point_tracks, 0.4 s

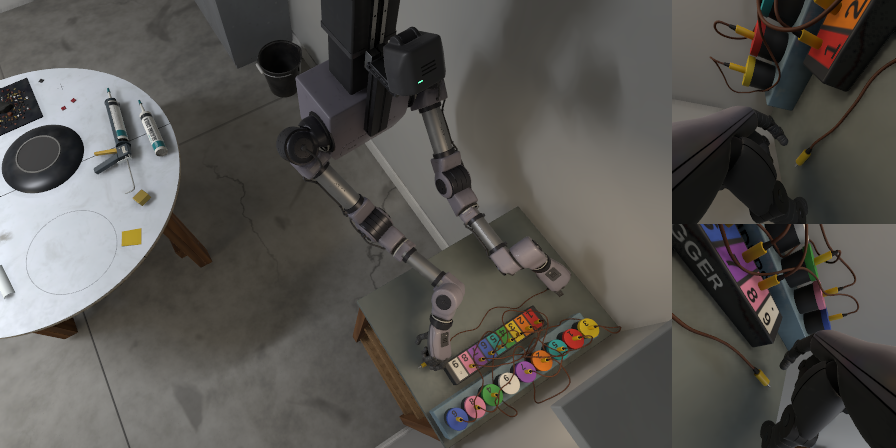R 273 404 1258, -48 55 69, 37 83 -41, 45, tips 15 6 121, 24 87 123, 5 43 74, -11 40 66, -27 38 60. L 709 181 1349, 47 6 88, -58 -73 36, 45, tips 15 -5 122, 24 -88 123, 5 -43 74, -11 -40 66, -27 -38 60. Base. Camera 1367, -1 -38 -92
0: (449.7, 340.5, 1.176)
1: (418.7, 344.1, 1.272)
2: (428.4, 364.4, 1.245)
3: (0.015, 0.006, 0.121)
4: (0.024, 0.087, 0.123)
5: (0.005, 0.043, 0.074)
6: (-0.011, 0.040, 0.066)
7: (-0.027, 0.038, 0.060)
10: (549.8, 280.0, 1.243)
11: (542.4, 270.3, 1.360)
12: (557.8, 285.6, 1.337)
13: (0.015, -0.005, 0.122)
14: (0.024, -0.088, 0.123)
15: (0.005, -0.043, 0.074)
16: (-0.011, -0.040, 0.066)
17: (-0.027, -0.038, 0.060)
base: (0.000, 0.000, 0.000)

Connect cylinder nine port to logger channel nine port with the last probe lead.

0: (445.7, 340.9, 1.205)
1: (415.8, 344.5, 1.301)
2: (425.2, 364.3, 1.274)
6: (-0.012, 0.040, 0.065)
10: (545.6, 280.8, 1.272)
11: (538.6, 271.4, 1.390)
12: (553.5, 286.4, 1.366)
14: (0.024, -0.087, 0.122)
15: (0.005, -0.044, 0.074)
16: (-0.012, -0.040, 0.066)
17: (-0.027, -0.037, 0.059)
